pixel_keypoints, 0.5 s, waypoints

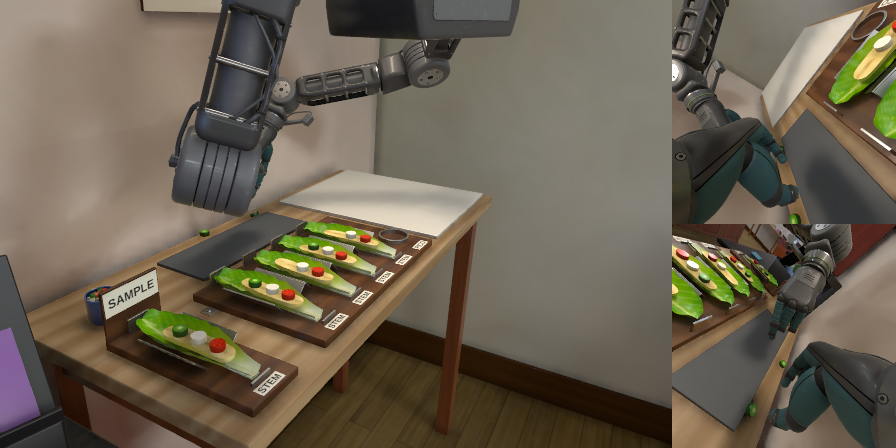R -203 -107 1293, -18 88 44, -50 30 -81, 20, tips 15 22 124, 15 72 125, 6 43 74, -10 40 66. L -211 -51 1164, -31 81 50, -50 31 -81, 21, tips 15 -22 125, 15 -72 126, 6 -43 74, -10 -40 66. Base. Camera 479, 2 -93 -37

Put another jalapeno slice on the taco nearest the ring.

R422364500421432498413437502t499500500i500500500m500500500r500500500 L379390521362463522373456517t500500500i500500500m500500500r500500500 B500500500
